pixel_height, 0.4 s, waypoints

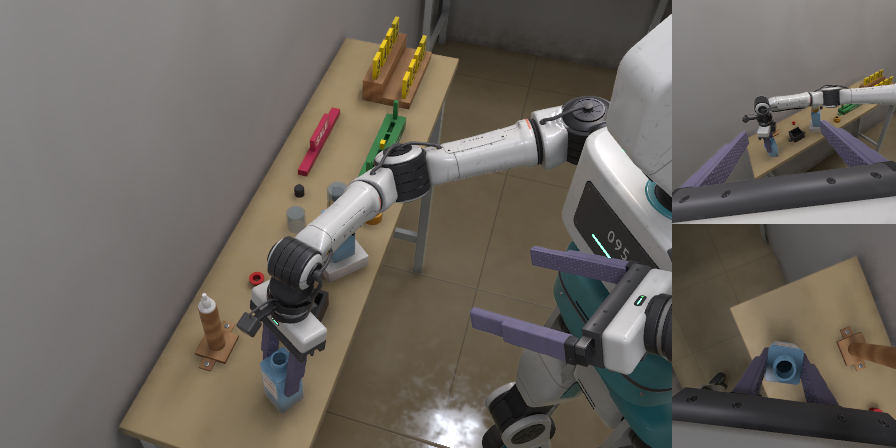R -103 1016 578, -14 98 -12, -64 0 77, 49. L 204 677 503, -72 39 57, 65 11 75, 128. Camera 1088, -1 75 67, 100 1 0

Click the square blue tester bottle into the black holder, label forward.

R282350105500462500492 L512286411500500500500
